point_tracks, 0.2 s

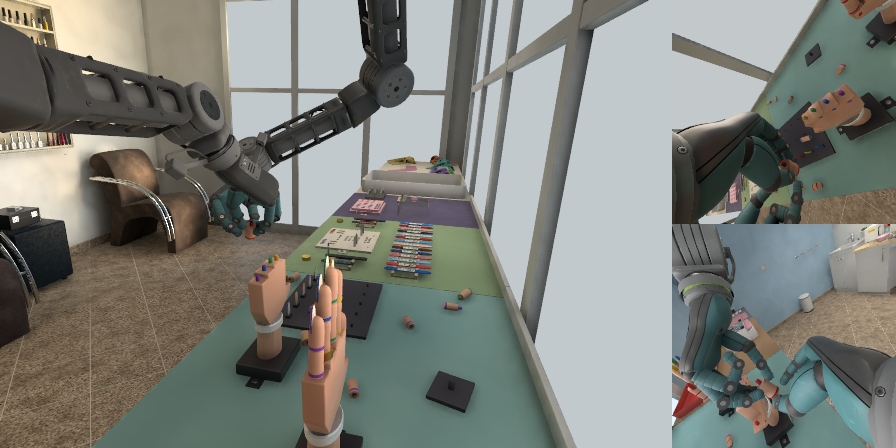R -171 7 739, 52 72 -46, -82 27 -51, 8, tips 15 31 124, 15 64 125, 7 45 63, -10 44 55. L -153 2 706, -23 66 71, -97 -18 -15, 12, tips 15 -33 124, 24 -60 125, 7 -60 125, -10 -40 60. Camera 425, 2 -96 -28
0: (219.4, 184.0, 0.794)
1: (251.1, 224.9, 0.746)
2: (236.9, 229.0, 0.731)
3: (0.015, 0.031, 0.124)
4: (0.015, 0.064, 0.125)
5: (0.007, 0.045, 0.063)
6: (-0.010, 0.044, 0.055)
10: (255.7, 173.5, 0.621)
11: (240.9, 222.3, 0.704)
12: (258.9, 225.4, 0.709)
13: (0.015, -0.033, 0.124)
14: (0.024, -0.060, 0.125)
15: (0.007, -0.060, 0.125)
16: (-0.010, -0.040, 0.060)

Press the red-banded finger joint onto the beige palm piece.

0: (221.1, 174.5, 0.818)
1: (249.7, 218.3, 0.777)
2: (231.8, 223.2, 0.762)
3: (0.015, 0.025, 0.124)
4: (0.015, 0.070, 0.126)
5: (0.007, 0.042, 0.067)
6: (-0.010, 0.041, 0.061)
10: (265.7, 167.4, 0.628)
11: (255.9, 225.4, 0.698)
12: (267.2, 226.9, 0.700)
13: (0.016, -0.042, 0.121)
14: (0.023, -0.055, 0.124)
15: (0.006, -0.056, 0.123)
16: (-0.010, -0.041, 0.057)
